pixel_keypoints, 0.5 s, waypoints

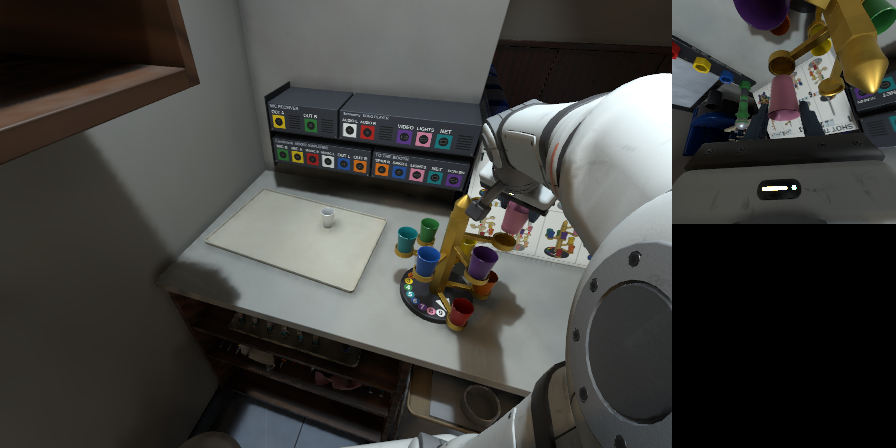R 342 -29 561, 49 37 79, -60 -51 62, 43. Base. Head -6 39. Camera 621, 0 -77 -63

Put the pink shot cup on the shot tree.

R674448536690505534662482526 B500500500
